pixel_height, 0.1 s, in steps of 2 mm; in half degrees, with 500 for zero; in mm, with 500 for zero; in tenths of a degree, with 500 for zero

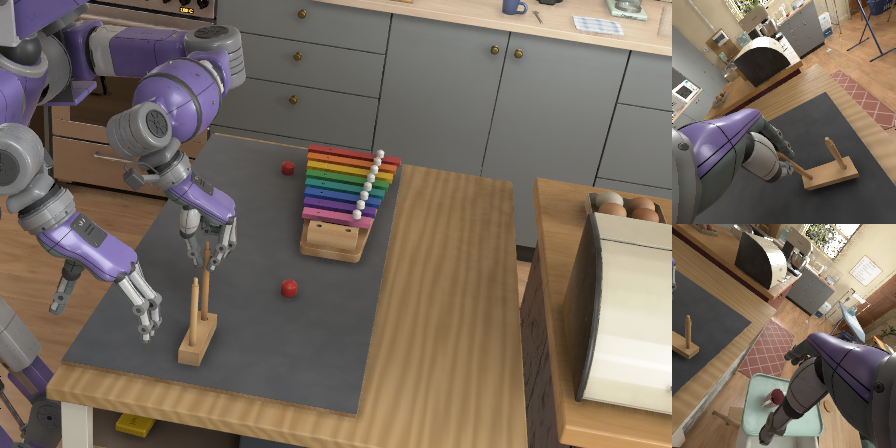R -202 670 950, 0 100 0, 99 0 -14, 96, tips 15 -12 123, 21 106 124, 4 106 125, -13 107 122. L -109 747 1225, 0 100 -1, -100 0 -7, 2, tips 15 -37 124, 24 -54 126, 7 -53 126, -10 -41 63. Base. Camera 1767, 6 48 88, 99 -12 0

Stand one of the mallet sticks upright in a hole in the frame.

R103313549 L206247520500500500498t500494499i499504499m500503499r500500498 B500500500
